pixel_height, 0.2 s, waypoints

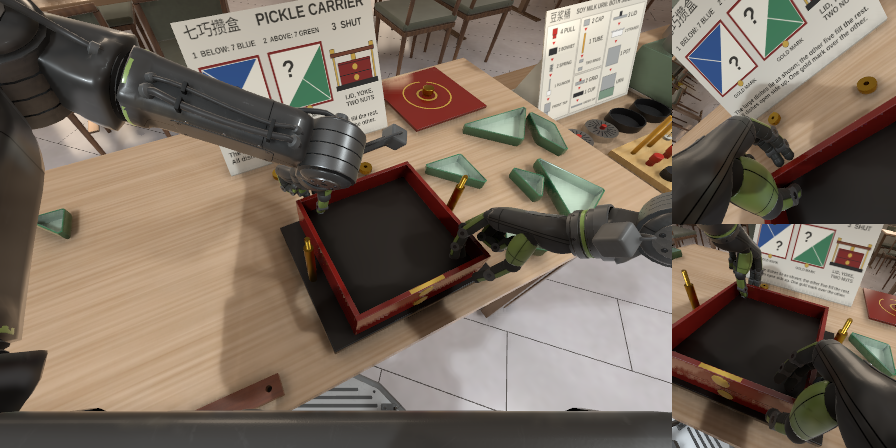R 208 412 213, -42 88 -21, -45 0 90, 29, tips 15 25 124, 24 69 126, 6 68 125, -10 40 64, -21 39 58. L -39 418 347, 0 100 -1, 46 -1 -89, 28, tips 15 -25 124, 24 -68 125, 6 -69 125, -10 -39 63, -21 -40 58. Base. Head 0 55. Camera 500, 0 82 57, 100 0 0

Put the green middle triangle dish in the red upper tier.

R473258099499500501501t500500500i500500499m500500500r500500502l501500502 L313193095500500500501t499500500i500500500m500500500r500500502l500500502 B500501499 E500498
